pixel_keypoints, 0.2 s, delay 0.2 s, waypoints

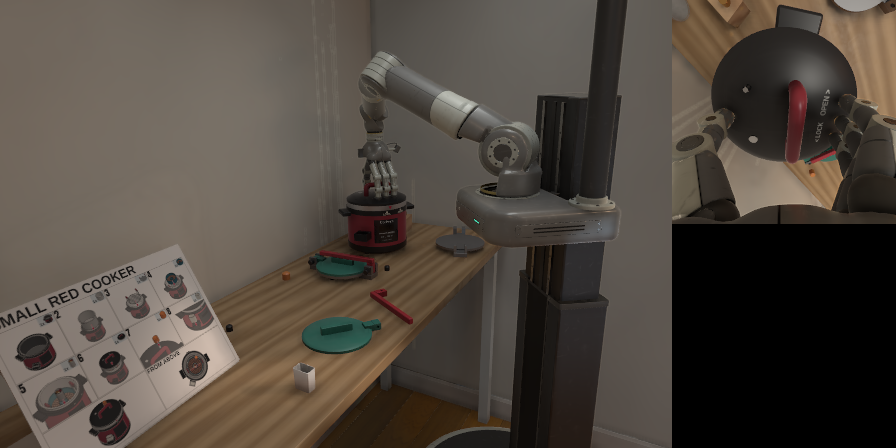R 146 -128 1795, 5 96 28, 36 24 -90, 141, tips 0 -82 176, 30 81 178, 0 82 177, -30 81 178. Base. Camera 607, -5 -96 -28

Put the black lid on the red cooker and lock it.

R538406503535449502544461503t500498500i500500500m500497502r500499501 B500500500
